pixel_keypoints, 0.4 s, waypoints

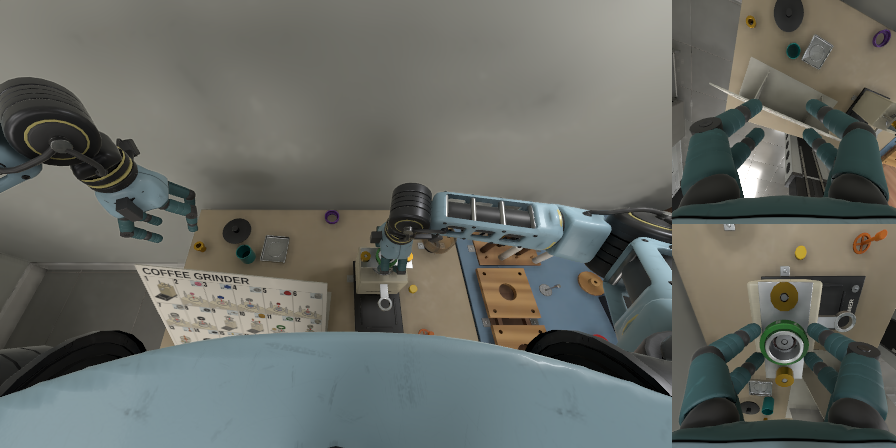R 126 77 610, 1 46 89, 0 89 -46, 47, tips 19 -32 131, 19 32 131, -19 31 131, -19 -31 131. L -297 -2 453, 0 47 88, 94 -31 16, 44, tips 19 30 131, 19 -30 131, -19 -31 131, -19 30 131. Base. Head 0 62. Camera 1525, 0 -47 -88

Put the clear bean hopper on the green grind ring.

R561512485549522490552566484t500498500i500501500m500503500r500497500 L288437500358488501317506499t500500500i500500500m500500500r500501500 B500500500 E500500
